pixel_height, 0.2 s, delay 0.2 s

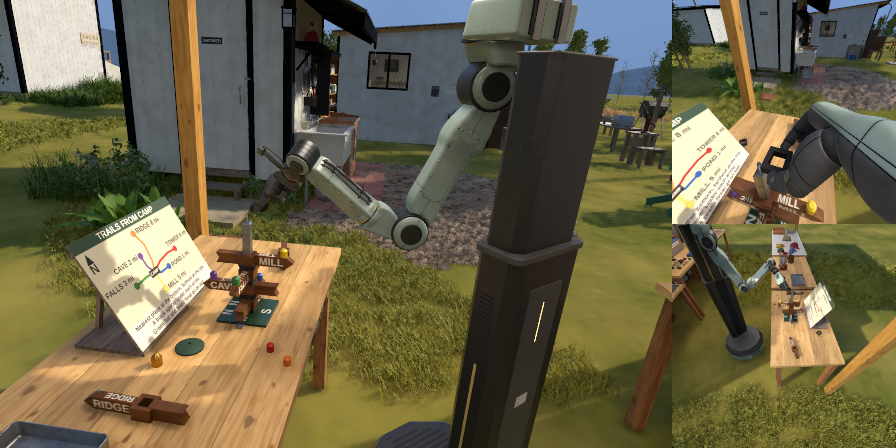R -203 366 1210, -56 82 11, 13 -4 99, 25, tips 21 23 148, 20 82 150, 8 53 80, -13 50 70. Base. Camera 740, 2 33 94, 100 -5 0

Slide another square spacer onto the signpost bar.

R253205365497498497485t500505499i501495499m500500500r500501500 B500500500
